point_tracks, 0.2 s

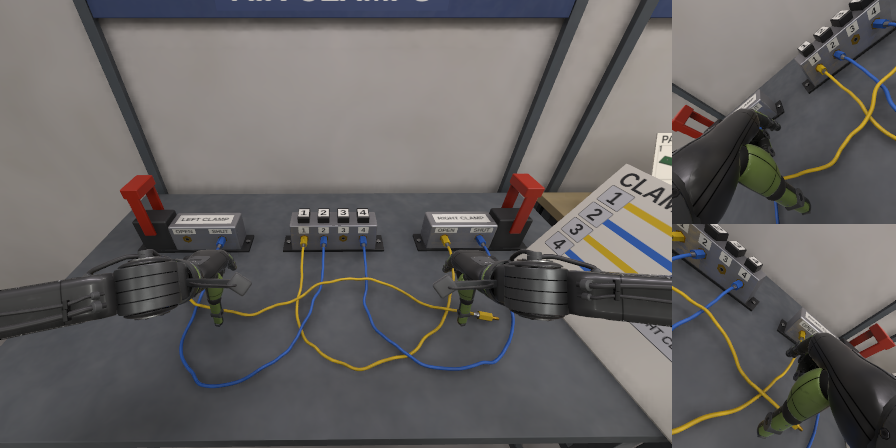R 232 132 577, 1 67 74, -1 -74 67, 69, tips 15 -12 123, 15 101 125, 6 44 74, -10 40 66, -21 39 60. L -215 131 572, 0 67 74, 1 74 -67, 71, tips 15 12 123, 15 -106 124, 7 -43 74, -10 -40 66, -21 -39 59. Base. Head 0 37. Camera 533, 0 -79 -61
0: (473.8, 254.3, 0.488)
1: (459.2, 311.4, 0.547)
2: (446.7, 270.8, 0.607)
3: (0.015, -0.012, 0.123)
4: (0.015, 0.101, 0.125)
5: (0.006, 0.044, 0.074)
6: (-0.010, 0.040, 0.066)
7: (-0.021, 0.039, 0.060)
10: (205.1, 253.5, 0.483)
11: (219.2, 312.1, 0.541)
12: (230.5, 270.3, 0.603)
13: (0.015, 0.012, 0.123)
14: (0.015, -0.106, 0.124)
15: (0.007, -0.043, 0.074)
16: (-0.010, -0.040, 0.066)
17: (-0.021, -0.039, 0.059)
base: (0.000, 0.000, 0.000)
head: (-0.001, 0.651)

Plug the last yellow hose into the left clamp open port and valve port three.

0: (472.6, 252.6, 0.489)
1: (462.4, 306.1, 0.552)
2: (452.7, 275.1, 0.600)
3: (0.015, 0.004, 0.124)
4: (0.015, 0.090, 0.125)
5: (0.006, 0.044, 0.073)
7: (-0.021, 0.039, 0.059)
10: (199.6, 250.5, 0.490)
11: (209.5, 303.3, 0.554)
12: (220.3, 272.1, 0.602)
13: (0.015, -0.002, 0.125)
14: (0.015, -0.089, 0.126)
15: (0.007, -0.043, 0.075)
